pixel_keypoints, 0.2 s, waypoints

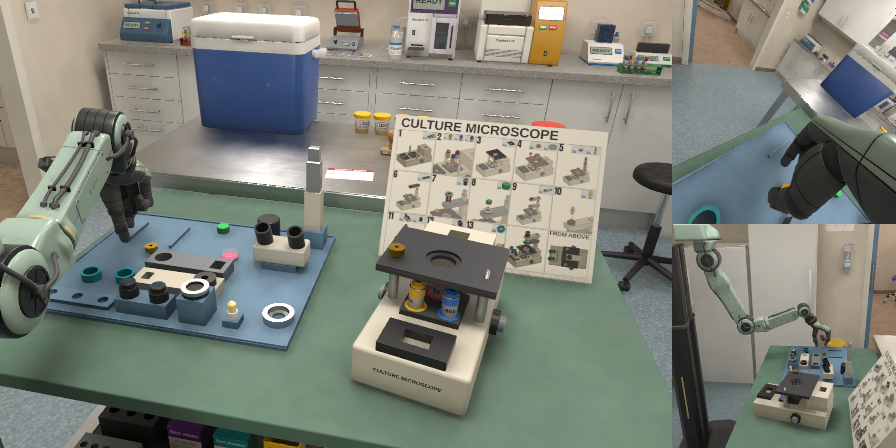R -414 5 1047, -2 89 45, -15 -45 88, 21, tips 19 28 148, 20 84 150, 8 52 89, -14 49 80. Camera 561, 3 -89 -45

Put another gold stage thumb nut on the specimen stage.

R302414513309504515313492510t500500500i499500500m500500500r500500499
